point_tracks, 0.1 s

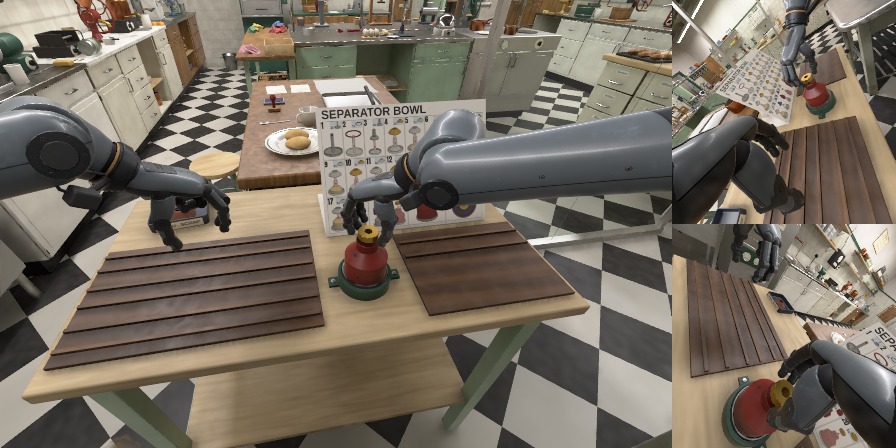R 58 15 544, 0 77 63, -77 -41 49, 44, tips 17 17 124, 26 77 125, 6 77 125, -15 77 121. L -225 13 490, 1 76 65, -75 43 -49, 58, tips 17 -9 124, 27 -84 125, 6 -84 125, -13 -40 66. Base. Head 3 40. Camera 494, 0 -77 -64
0: (372.3, 173.6, 0.468)
1: (381.6, 238.9, 0.528)
2: (352.8, 224.2, 0.560)
3: (0.017, 0.017, 0.124)
4: (0.026, 0.077, 0.125)
5: (0.006, 0.077, 0.125)
6: (-0.015, 0.077, 0.121)
10: (171.3, 166.0, 0.413)
11: (173.9, 241.7, 0.471)
12: (220.7, 220.4, 0.509)
13: (0.017, -0.009, 0.124)
14: (0.027, -0.084, 0.125)
15: (0.006, -0.084, 0.125)
16: (-0.013, -0.040, 0.066)
base: (0.000, 0.000, 0.000)
head: (0.058, 0.693)

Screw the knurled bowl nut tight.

0: (373.9, 173.8, 0.470)
1: (385.4, 235.7, 0.536)
2: (351.8, 227.2, 0.554)
3: (0.016, 0.017, 0.124)
6: (-0.015, 0.078, 0.121)
10: (171.9, 166.2, 0.413)
11: (174.4, 241.8, 0.471)
12: (221.0, 220.7, 0.510)
15: (0.006, -0.085, 0.125)
head: (0.056, 0.693)
